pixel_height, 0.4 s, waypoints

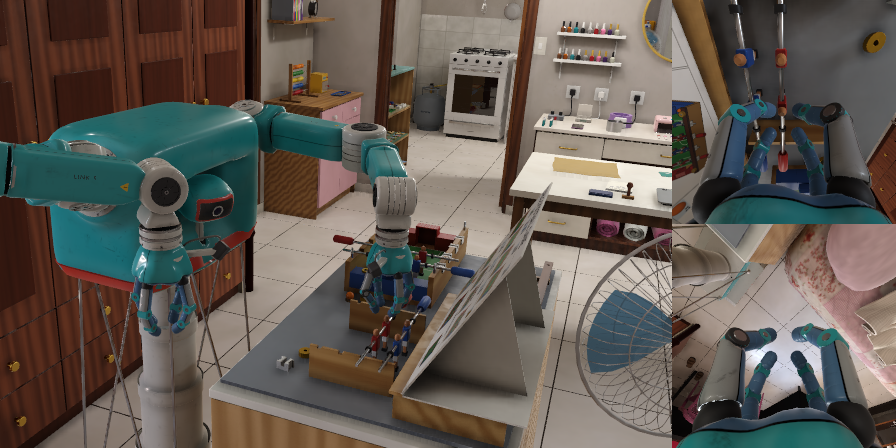R -237 494 931, 0 100 -1, -38 -1 -92, 27, tips 0 -20 123, 21 0 123, 0 20 123, -21 0 123. L 117 565 1162, 0 100 0, -92 0 -38, 30, tips 0 21 123, 21 0 123, 0 -22 123, -21 0 123. Base. Camera 675, 1 33 94, 100 -4 0

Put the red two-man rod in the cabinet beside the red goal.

R164321181500500500501t500500500i500500500m500501500r500500500 L386324071500499500501t500500500i500500500m500500500r500500500 B500500500
